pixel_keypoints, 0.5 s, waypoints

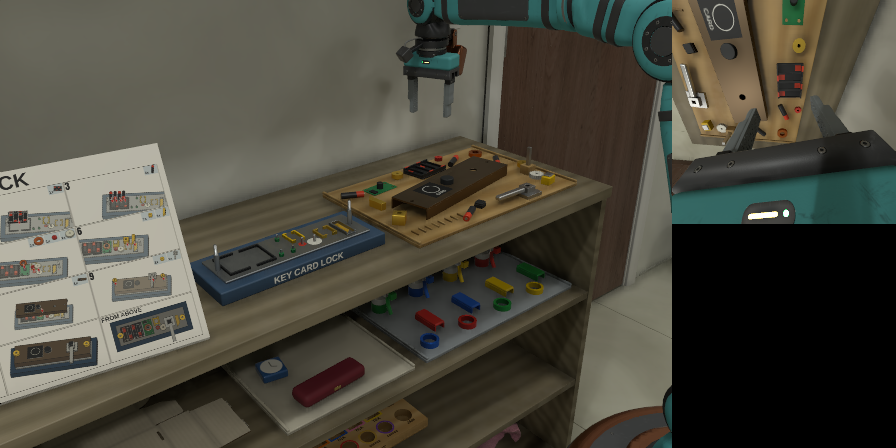R 206 -252 1499, 4 90 43, -82 -22 53, 71. Base. Camera 592, -4 -90 -43

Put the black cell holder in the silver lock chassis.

R589317539603401534572387541 B500500500
